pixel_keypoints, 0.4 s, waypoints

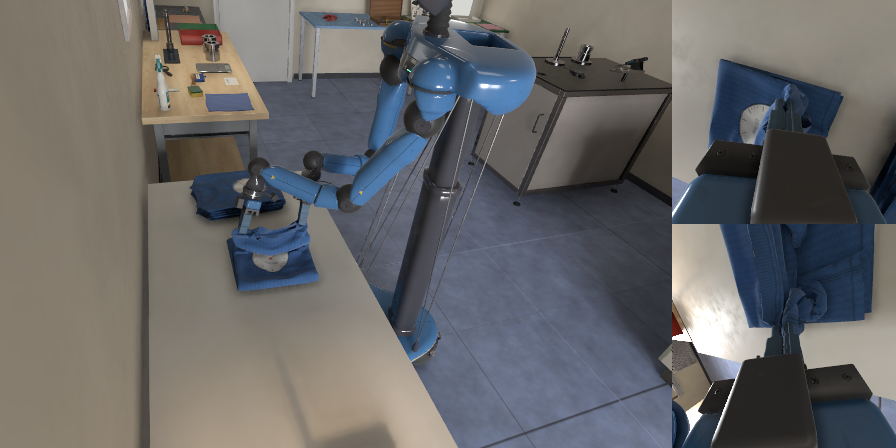R -125 -9 1559, -19 98 6, -31 -12 94, 6. L -326 19 1489, -31 92 25, -43 -37 82, 5. Base. Camera 1061, 10 -79 -60

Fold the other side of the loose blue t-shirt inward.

R465453534460499539459498532 L412464543402509535403511541 B500500500
